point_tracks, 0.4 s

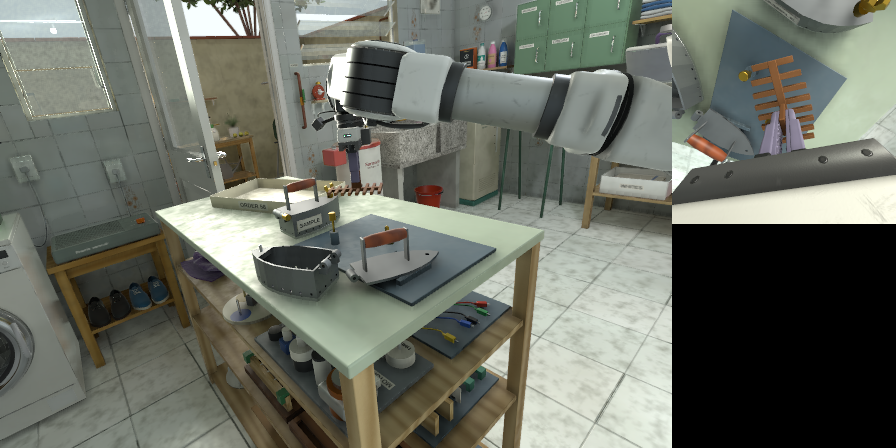R 48 -117 866, 12 93 35, 20 -37 91, 7. Base. Camera 365, -11 -93 -35
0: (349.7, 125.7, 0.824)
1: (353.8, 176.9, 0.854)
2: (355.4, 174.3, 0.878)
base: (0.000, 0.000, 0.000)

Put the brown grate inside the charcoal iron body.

0: (326.8, 121.0, 0.748)
1: (332.5, 177.1, 0.781)
2: (335.0, 174.8, 0.799)
